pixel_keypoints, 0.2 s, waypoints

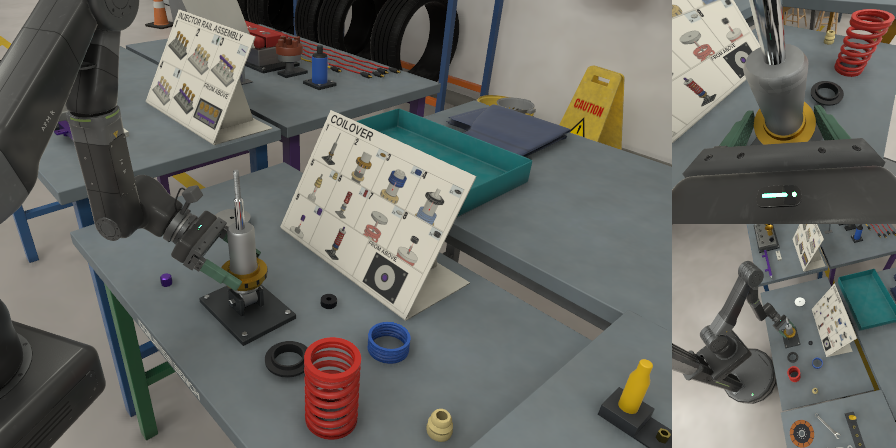R -170 81 1046, 83 55 9, -25 50 -83, 85. Base. Camera 724, 2 -85 -52

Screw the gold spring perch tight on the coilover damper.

R364497526424546490392581511 B500500500
